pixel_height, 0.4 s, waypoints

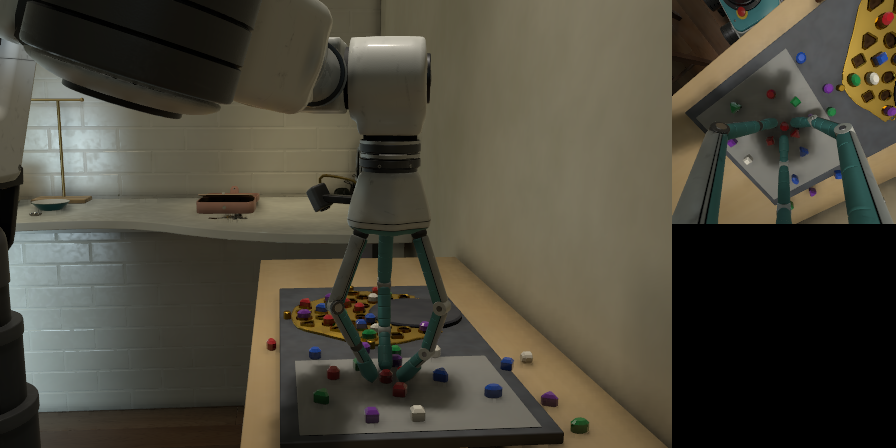R 52 271 689, 0 100 0, 87 0 50, 23, tips 0 -18 199, 16 9 200, -15 9 200. Base. Camera 301, 0 17 98, 100 0 0

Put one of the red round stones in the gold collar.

R385377017500493500499t500500500i500500500m500500500 B500500500
